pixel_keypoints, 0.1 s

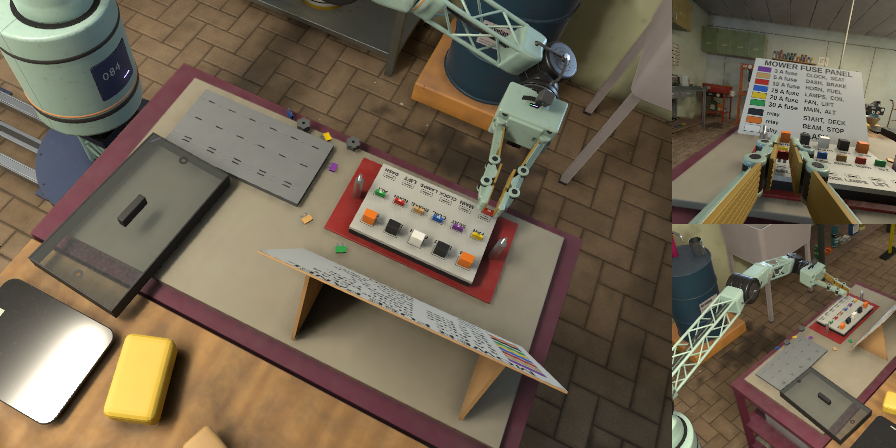R 291 -45 1042, -43 82 -38, -90 -41 15, 17. Base. Camera 1800, 8 -49 -87

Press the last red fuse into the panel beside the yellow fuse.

R675390502660468503649462500 B500500500
